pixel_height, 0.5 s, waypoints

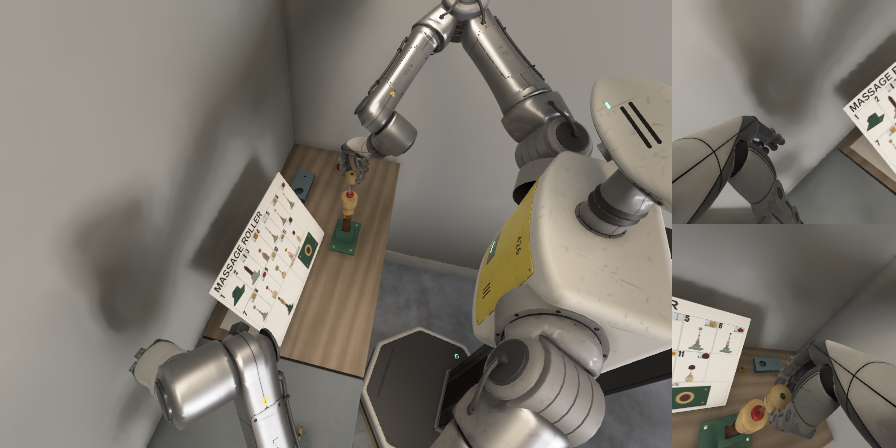R 72 671 684, -1 100 1, -60 -1 80, 27, tips 14 25 134, 26 69 136, 6 69 135, -11 47 60. L -243 643 144, 0 100 0, 92 0 -40, 104, tips 9 10 133, 25 -112 135, 7 -113 135, -11 -113 131. Base. Camera 982, 3 80 60, 100 -4 0

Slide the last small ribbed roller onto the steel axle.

R350177299500500501485t501512498i498491497m501496499r500500500 L185371340500500500500 B500500500
